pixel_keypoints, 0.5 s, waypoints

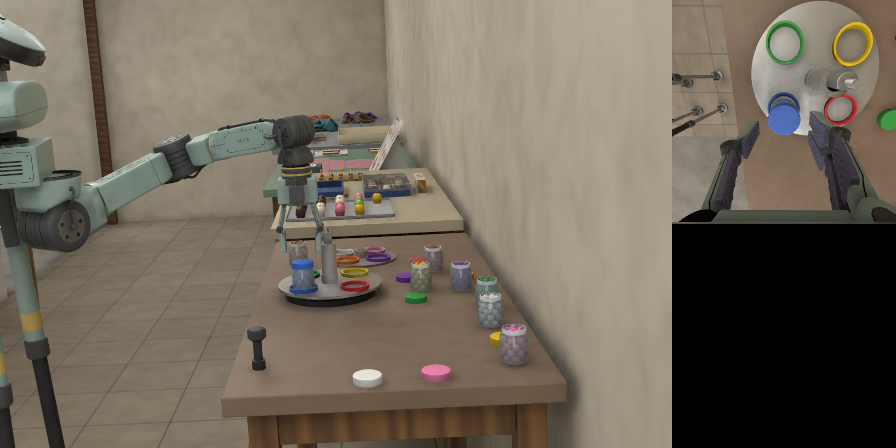R -76 44 1849, 5 98 20, 100 -5 -2, 62. Base. Camera 539, -5 -98 -20

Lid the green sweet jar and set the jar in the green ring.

R461448501446530500483527501 B537498485
